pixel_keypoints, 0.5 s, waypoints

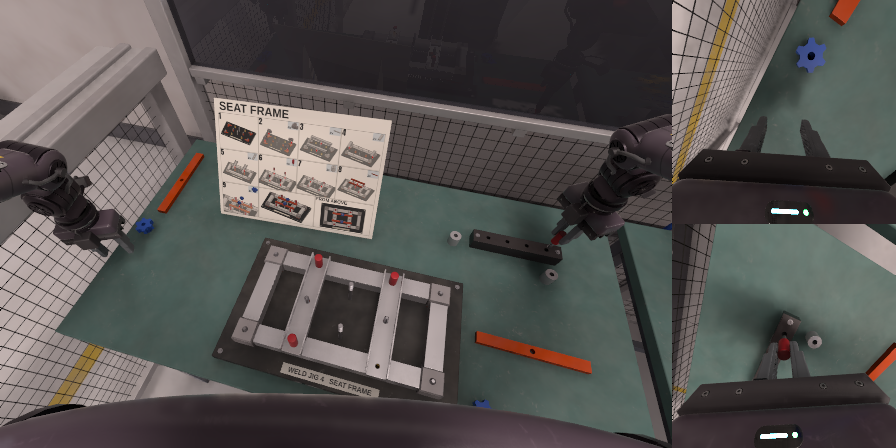R 518 26 746, 0 56 83, 26 80 -54, 16. L -517 59 766, 0 55 83, 98 -15 10, 47. Base. Head 3 56. Camera 714, 0 -56 -83

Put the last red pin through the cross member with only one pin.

R702519354668559370674571380 L248493500 B500500500
